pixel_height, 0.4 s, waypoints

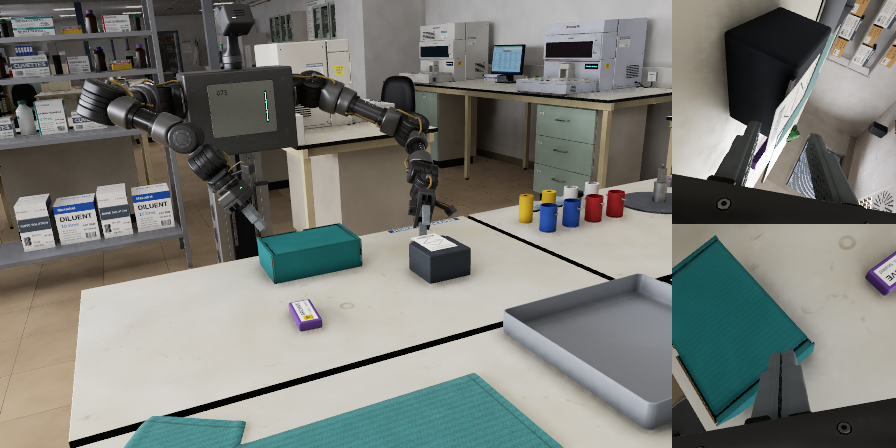R -220 436 1363, 58 81 -7, -13 0 -99, 0. L 210 496 1432, -14 30 -94, 13 -94 -32, 44. Base. Camera 587, -2 31 95, 100 6 0

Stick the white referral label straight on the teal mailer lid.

R260224152500500500505 L423231087500499500500
